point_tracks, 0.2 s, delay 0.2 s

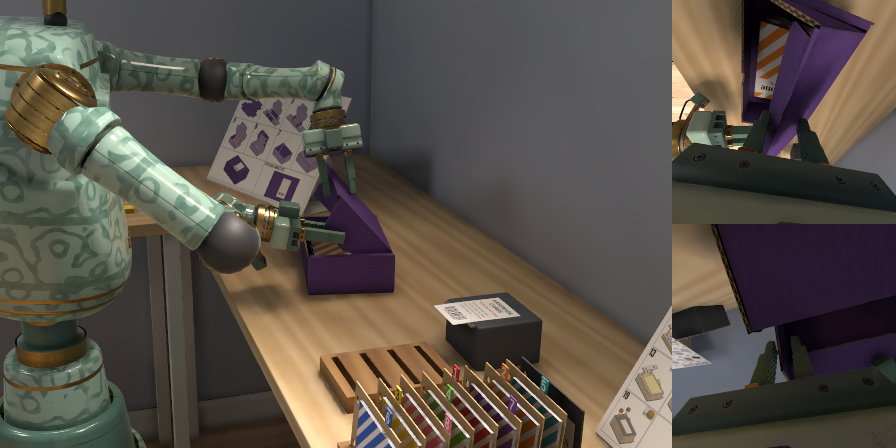R 2 19 1653, 98 14 15, -9 -34 93, 21. L 7 -66 1746, 16 99 -3, 98 -15 11, 38. Base. Camera 647, 1 -95 -31
0: (271.4, 224.3, 1.635)
1: (337.3, 237.5, 1.634)
2: (335.2, 229.6, 1.672)
10: (328.9, 128.0, 1.750)
11: (353.4, 186.8, 1.749)
12: (324.0, 191.3, 1.743)
base: (0.000, 0.000, 0.000)

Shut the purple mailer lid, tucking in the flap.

0: (249.3, 215.9, 1.591)
1: (317.0, 231.3, 1.586)
2: (314.7, 223.2, 1.634)
10: (329.2, 128.7, 1.751)
11: (350.3, 188.1, 1.749)
12: (326.5, 191.5, 1.744)
